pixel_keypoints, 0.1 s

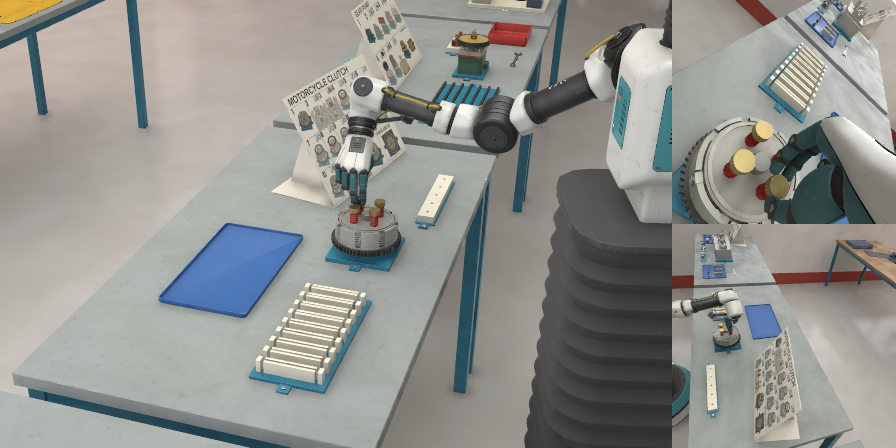R 56 -62 2102, -1 88 47, -24 45 -86, 20, tips 14 25 125, 24 60 125, 7 61 126, -10 40 66, -21 39 60. Base. Camera 1054, 1 -88 -47

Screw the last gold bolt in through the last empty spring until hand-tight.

R525386500527455498520463503t501503500i500496500m500499499r500500500l500500500 B500500500
